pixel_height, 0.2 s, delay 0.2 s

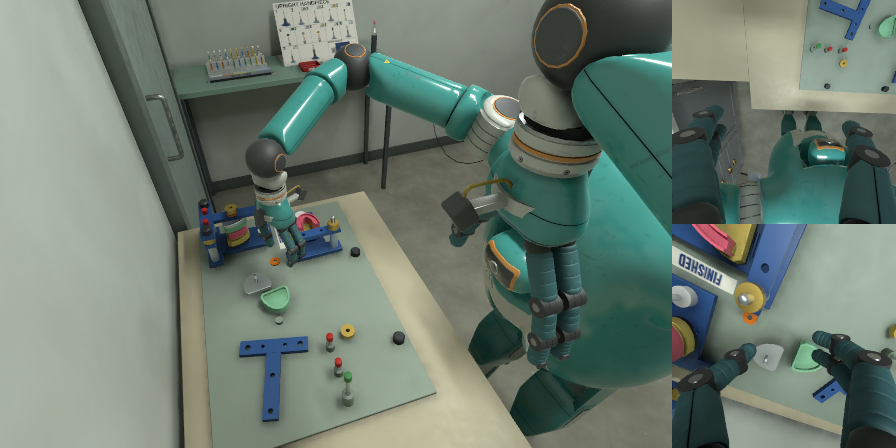R -136 603 602, 0 100 0, 75 0 -67, 62, tips 0 -40 145, 12 39 146, -12 39 147. L 154 302 248, 0 100 0, -30 0 95, 126, tips 0 75 145, 12 -74 147, -12 -74 147. Base. Camera 707, -2 66 75, 100 2 0

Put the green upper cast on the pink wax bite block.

R273285062500425501511t500495500i500506500m500505500 L499283406500500500500 B500500500
